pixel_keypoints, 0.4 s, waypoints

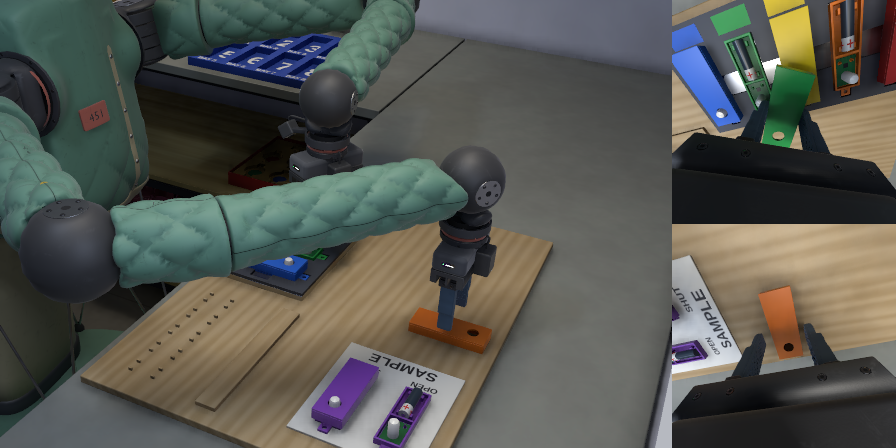R 167 121 1199, -4 86 51, 44 -44 78, 55. L -18 -9 1367, -3 86 50, 82 -27 51, 42. Camera 1579, 4 -86 -50

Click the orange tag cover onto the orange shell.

R625518500606646500623605500 L454396494460485498445506492
